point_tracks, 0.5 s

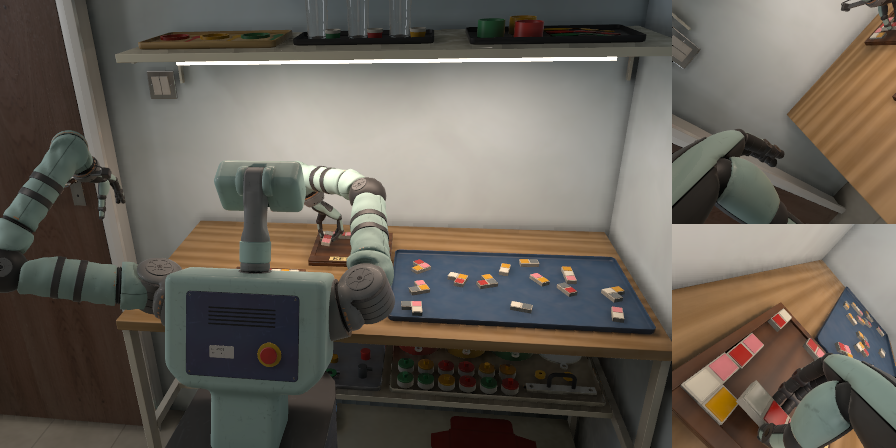R -23 34 1752, -11 90 43, 98 16 -8, 20, tips 13 22 104, 18 54 105, 3 55 106. L -552 -41 1468, 4 91 41, -15 41 -90, 81, tips 13 10 103, 18 -89 104, 3 -90 105. Base. Camera 1643, -3 -91 -41
0: (331.7, 197.2, 1.700)
1: (320.7, 233.5, 1.753)
2: (334.0, 235.7, 1.750)
3: (0.013, 0.022, 0.104)
4: (0.018, 0.054, 0.105)
5: (0.003, 0.055, 0.106)
10: (100.9, 159.7, 1.419)
11: (100.4, 214.4, 1.423)
12: (120.3, 198.6, 1.513)
13: (0.013, 0.010, 0.103)
14: (0.018, -0.089, 0.104)
15: (0.003, -0.090, 0.105)
base: (0.000, 0.000, 0.000)

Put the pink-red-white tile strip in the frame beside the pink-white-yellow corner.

0: (332.2, 197.2, 1.701)
1: (323.7, 234.0, 1.753)
2: (331.9, 235.3, 1.751)
3: (0.013, 0.032, 0.102)
4: (0.018, 0.048, 0.104)
5: (0.003, 0.051, 0.105)
10: (101.7, 159.5, 1.419)
11: (101.1, 214.1, 1.423)
12: (120.9, 198.4, 1.513)
base: (-0.004, 0.009, 0.002)
